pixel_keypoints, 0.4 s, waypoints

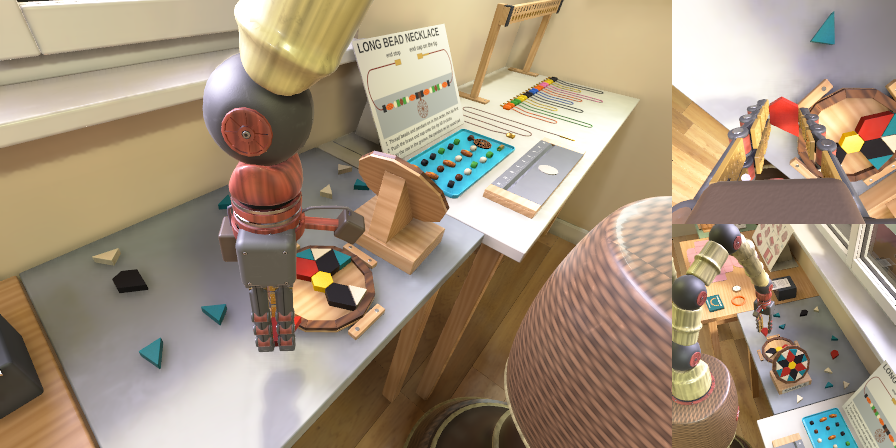R -75 126 438, -6 77 64, -8 -64 76, 36. Camera 1202, 5 -77 -64

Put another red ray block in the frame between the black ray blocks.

R490488650484605636488564617
